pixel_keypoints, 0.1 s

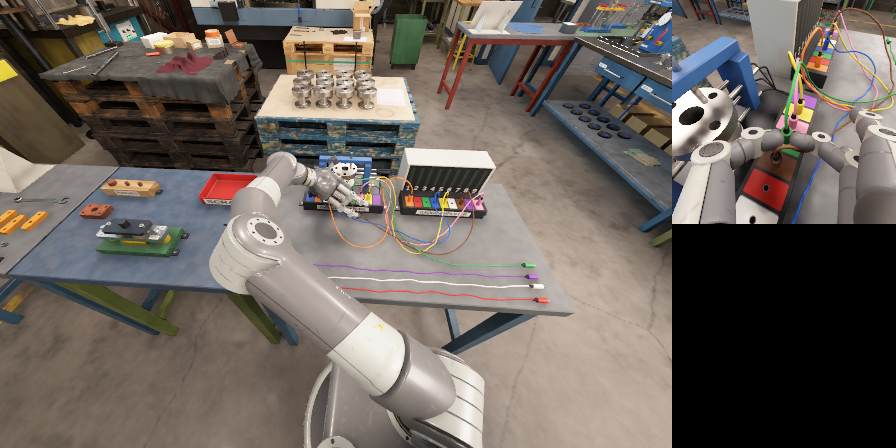R 56 -122 870, 78 16 60, 29 76 -58, 7, tips 0 -13 159, 30 94 177, 0 17 160, -30 94 177. Base. Camera 677, 0 -63 -77

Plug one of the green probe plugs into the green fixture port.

R488440505513450501514454508t500513491i500500500m500481489r500499500 B500500500
